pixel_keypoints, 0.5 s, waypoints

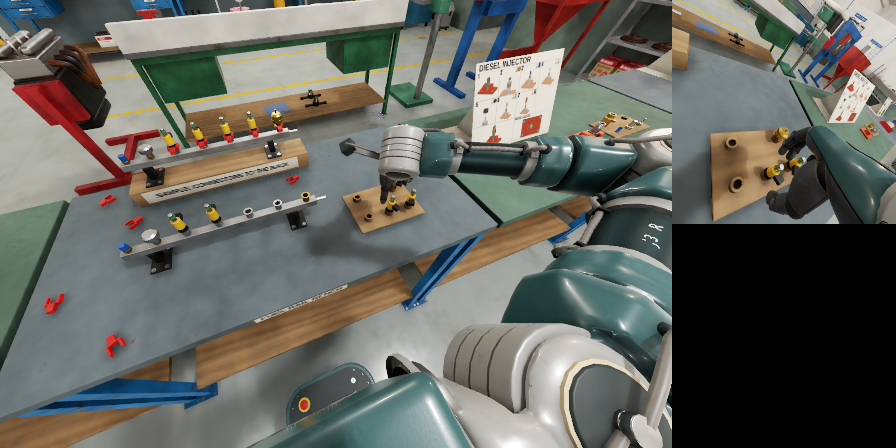R 135 -89 592, 1 58 82, 37 -76 53, 52, tips 15 13 124, 24 80 125, 6 81 125, -10 40 66, -21 39 60. Base. Camera 552, 0 -60 -80

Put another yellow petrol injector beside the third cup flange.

R570397538554465531564441526t500500500i500499500m500500500r500500500l501500500 B500500500
